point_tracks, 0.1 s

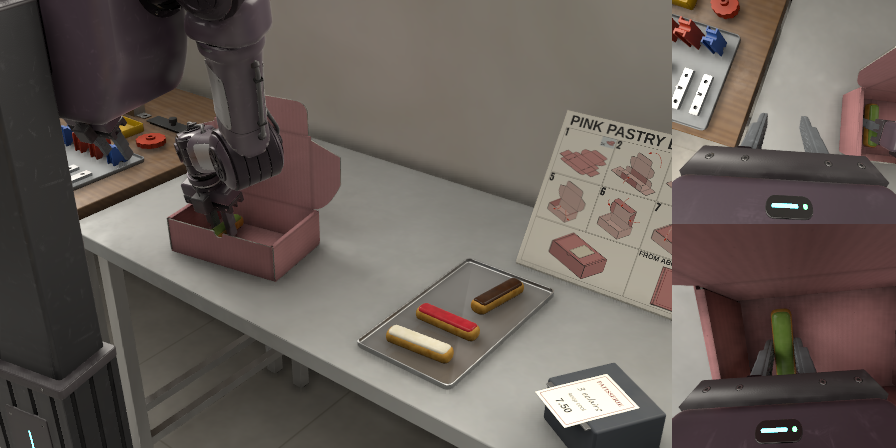R -226 10 1686, 16 74 65, 87 21 -45, 27. L -448 -150 1704, 24 55 80, 89 21 -41, 46. Base. Camera 836, -2 -88 -48
0: (207.8, 181.8, 1.608)
1: (213.8, 225.3, 1.697)
2: (232.6, 230.4, 1.676)
10: (87.3, 110.5, 1.608)
11: (128.1, 152.2, 1.691)
12: (102.8, 146.6, 1.718)
base: (0.000, 0.000, 0.000)

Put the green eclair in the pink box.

0: (208.7, 183.6, 1.610)
1: (210.8, 226.0, 1.702)
2: (236.4, 233.1, 1.673)
10: (87.6, 110.5, 1.608)
11: (128.3, 152.2, 1.690)
12: (102.9, 146.5, 1.718)
